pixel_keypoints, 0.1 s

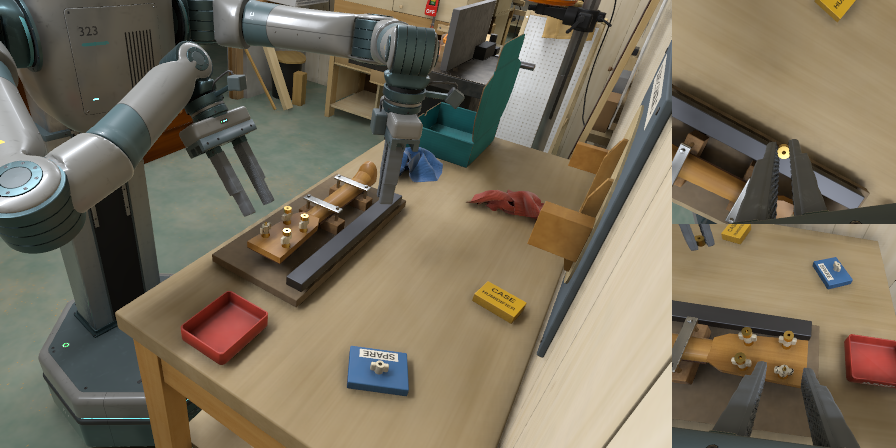R -144 -38 847, 44 88 19, -54 43 -73, 42. L 92 -56 870, -10 83 55, 9 56 -82, 13. Base. Camera 581, 10 -82 -56

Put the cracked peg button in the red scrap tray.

R391386503432466501412485506 L559365500549458506547450494 B500500500
